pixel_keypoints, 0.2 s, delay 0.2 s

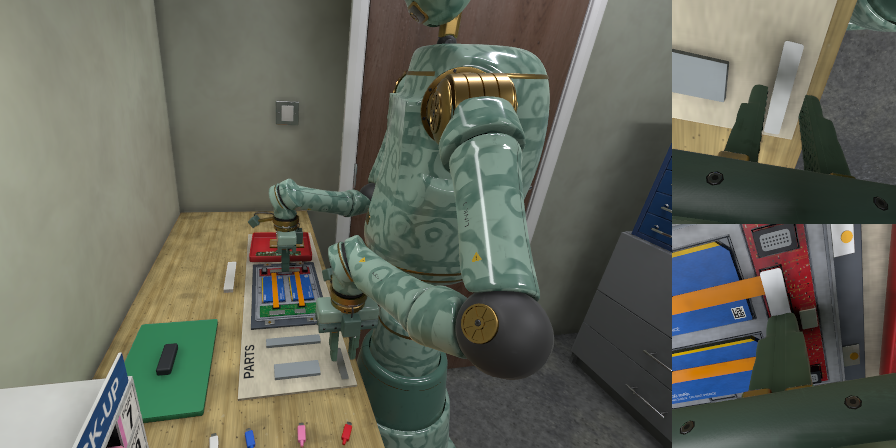R -142 120 984, -7 92 40, -20 -40 89, 0. L 14 255 696, -7 91 40, 98 -2 21, 26. Base. Camera 549, 6 -91 -40

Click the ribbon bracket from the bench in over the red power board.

R449506503449568499449560506 L510626508516697507494701507 B500500500
